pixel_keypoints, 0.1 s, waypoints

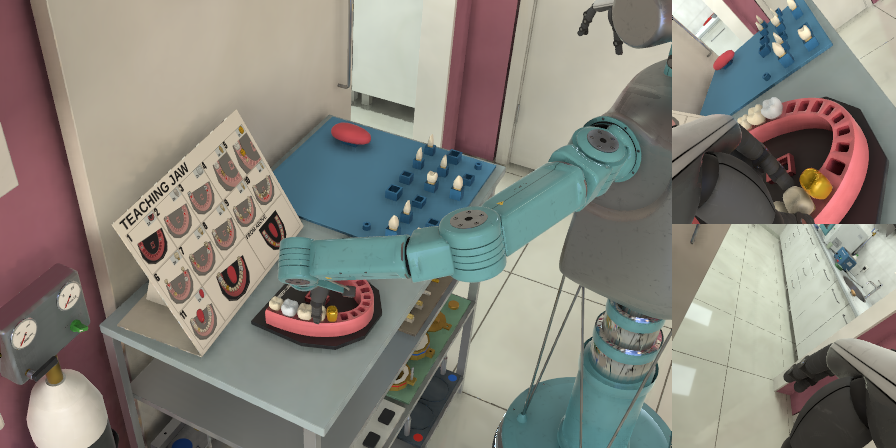R 628 -437 1927, -1 78 63, -52 -54 67, 96, tips 15 -12 123, 21 106 124, 4 106 125. L -30 157 1506, -1 80 60, -16 59 -79, 15, tips 15 -25 125, 15 -65 126, 7 -45 66. Base. Camera 1133, 1 -78 -63

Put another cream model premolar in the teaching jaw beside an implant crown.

R772154500780239500744211500t500500500 L482521476481609479484586481t500501499i500497500m500500506 B500500500
